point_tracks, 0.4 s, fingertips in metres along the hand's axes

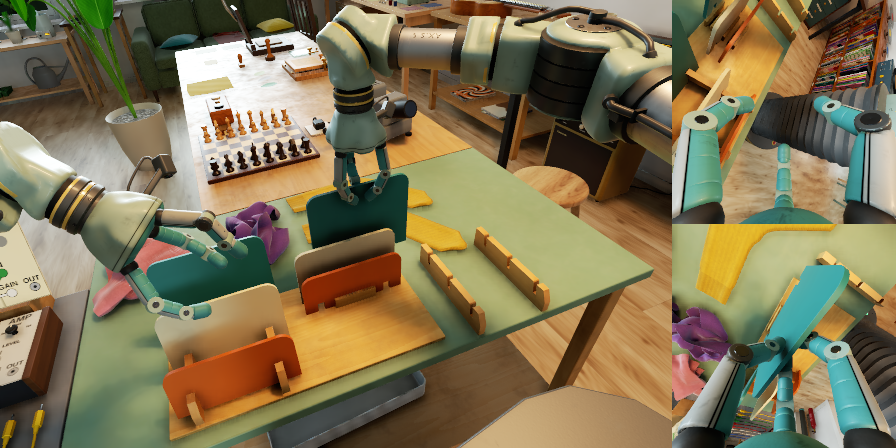R 39 -57 680, 8 80 60, 33 54 -77, 11, tips 0 -6 146, 14 10 148, -14 10 148. L -146 59 485, 79 48 37, 61 -62 -49, 76, tips 0 46 147, 40 -23 147, -40 -23 147. Base. Camera 574, -8 -79 -61
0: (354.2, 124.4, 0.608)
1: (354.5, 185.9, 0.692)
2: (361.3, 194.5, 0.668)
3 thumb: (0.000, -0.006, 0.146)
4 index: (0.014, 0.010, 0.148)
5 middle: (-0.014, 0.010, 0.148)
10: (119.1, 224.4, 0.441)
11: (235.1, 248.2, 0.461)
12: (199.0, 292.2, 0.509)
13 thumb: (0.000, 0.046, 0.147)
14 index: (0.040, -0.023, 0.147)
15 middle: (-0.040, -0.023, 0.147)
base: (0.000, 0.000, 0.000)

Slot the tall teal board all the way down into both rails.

0: (412.5, 103.1, 0.643)
1: (409.4, 167.3, 0.718)
2: (414.8, 171.5, 0.701)
3 thumb: (0.000, 0.011, 0.136)
4 index: (0.007, -0.005, 0.141)
5 middle: (-0.006, -0.005, 0.141)
10: (120.0, 224.0, 0.441)
11: (235.9, 247.9, 0.462)
12: (199.6, 291.9, 0.509)
